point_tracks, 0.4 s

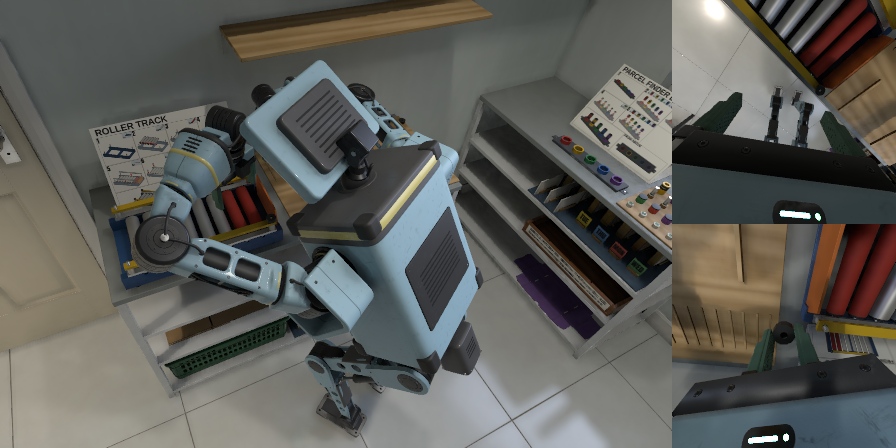R -218 -226 1449, -6 66 75, -69 51 -51, 29. L -257 -84 1135, -7 66 75, 55 -60 58, 110. Base. Camera 1880, 7 -66 -75
0: (266.6, 123.7, 1.359)
1: (274.2, 150.8, 1.461)
2: (262.8, 157.2, 1.436)
10: (229.8, 154.0, 1.045)
11: (251.5, 176.4, 1.173)
12: (217.2, 204.9, 1.097)
base: (0.000, 0.000, 0.000)

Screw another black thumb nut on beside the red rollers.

0: (244.6, 127.3, 1.339)
1: (251.5, 154.8, 1.440)
2: (243.8, 160.8, 1.418)
10: (229.8, 153.9, 1.044)
11: (251.5, 176.3, 1.172)
12: (217.2, 204.8, 1.097)
